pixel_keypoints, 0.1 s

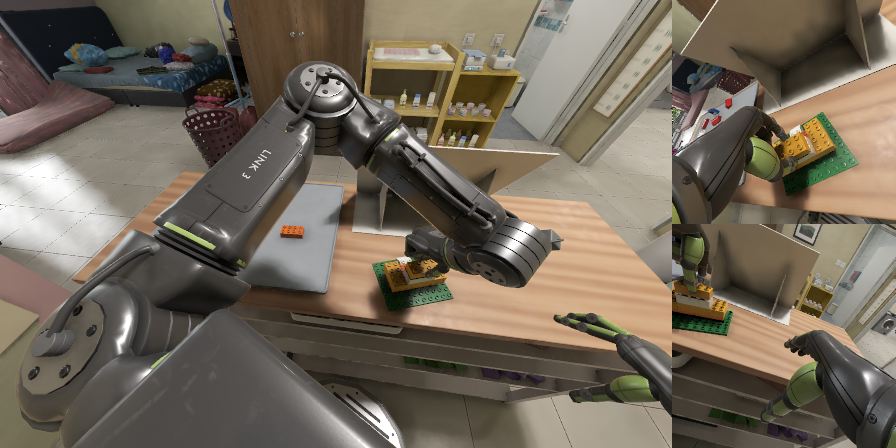R 405 227 386, -24 37 90, 24 -87 43, 96, tips 15 -12 123, 21 106 124, 4 106 125, -13 107 122, -28 104 102. L 191 87 480, -2 68 74, 21 72 -66, 14, tips 16 -27 124, 17 -67 125, 6 -45 63, -10 -43 56, -22 -42 51. Base. Head 33 47. Camera 509, 0 -68 -73

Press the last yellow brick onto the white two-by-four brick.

R845717500740755500726642500 L608505505589565513585554494t502471490i503528489m500500500r500500500l500500500 B500500500
